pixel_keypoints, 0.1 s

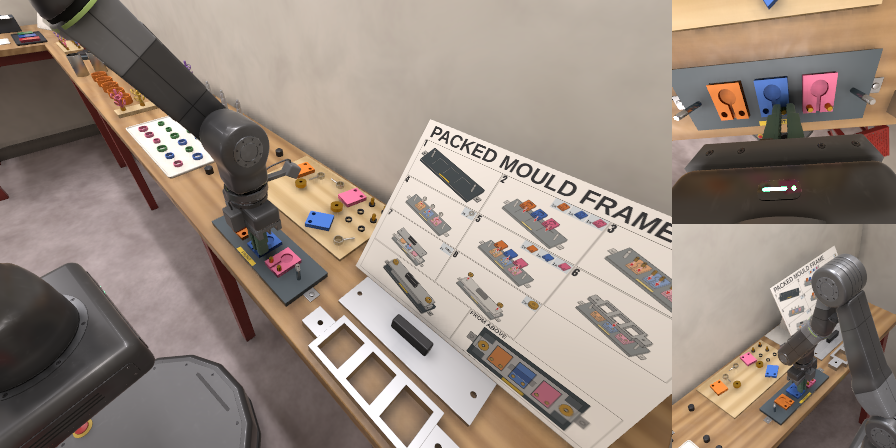R -150 42 595, -2 72 69, 68 52 -52, 8. Camera 482, 2 -72 -69

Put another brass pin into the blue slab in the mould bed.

R413460499418522506430539493
